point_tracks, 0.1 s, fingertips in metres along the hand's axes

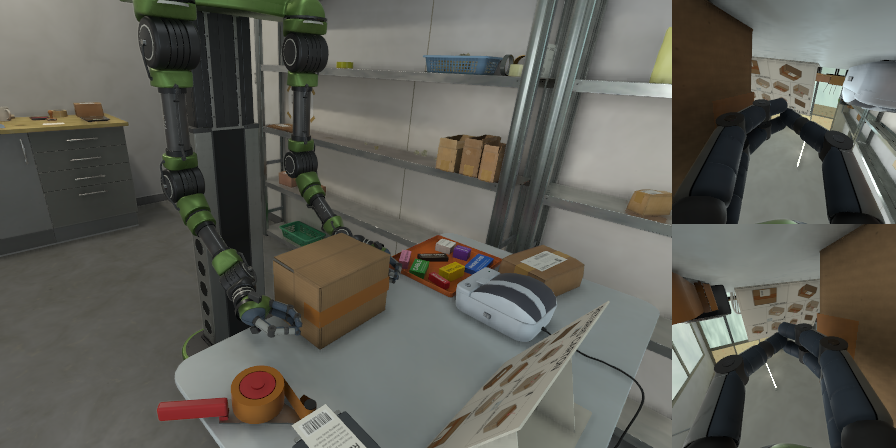R -98 248 896, 89 32 -32, 43 -37 83, 0, tips 0 -5 144, 12 3 146, -12 6 146. L 176 158 1141, 38 50 -78, 92 -10 39, 0, tips 0 4 144, 12 -5 146, -12 -3 146. Base. Camera 666, 4 -92 -39
0: (252.4, 307.2, 0.934)
1: (291.5, 329.6, 0.887)
2: (295.9, 324.6, 0.904)
3 thumb: (0.000, -0.005, 0.144)
4 index: (0.012, 0.003, 0.146)
5 middle: (-0.012, 0.006, 0.146)
10: (374.8, 253.0, 1.234)
11: (395.9, 274.6, 1.144)
12: (390.3, 275.6, 1.137)
13 thumb: (0.000, 0.004, 0.144)
14 index: (0.012, -0.005, 0.146)
15 middle: (-0.012, -0.003, 0.146)
base: (0.000, 0.000, 0.000)

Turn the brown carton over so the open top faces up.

0: (252.9, 308.2, 0.936)
1: (292.4, 328.3, 0.887)
2: (296.7, 323.4, 0.904)
3 thumb: (0.000, -0.003, 0.144)
4 index: (0.012, 0.002, 0.145)
10: (374.6, 253.9, 1.234)
11: (395.9, 274.0, 1.141)
12: (390.2, 275.0, 1.134)
13 thumb: (0.000, 0.005, 0.144)
